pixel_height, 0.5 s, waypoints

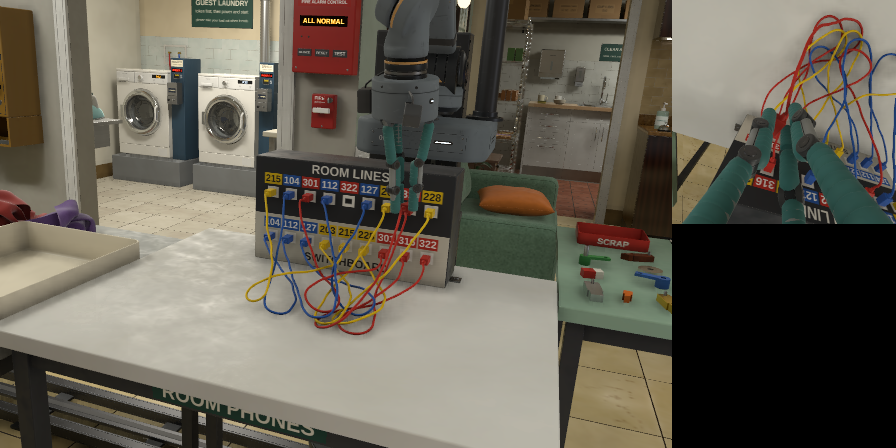R 118 207 924, 7 99 12, -72 13 -68, 18. Base. Camera 396, 1 26 97, 100 -5 0

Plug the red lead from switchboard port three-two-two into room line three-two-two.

R350188186501468500491 B500500500
